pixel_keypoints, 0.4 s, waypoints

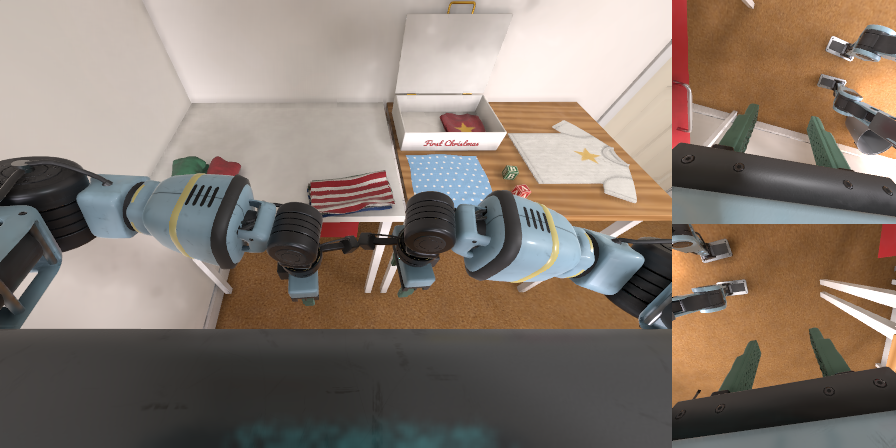R 136 113 552, 0 55 84, -7 -83 55, 60. L -56 127 542, 0 54 84, 7 84 -54, 60. Base. Head 0 55. Camera 737, 0 -57 -82

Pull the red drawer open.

R576539502 L462551514469609523469560511 E500499
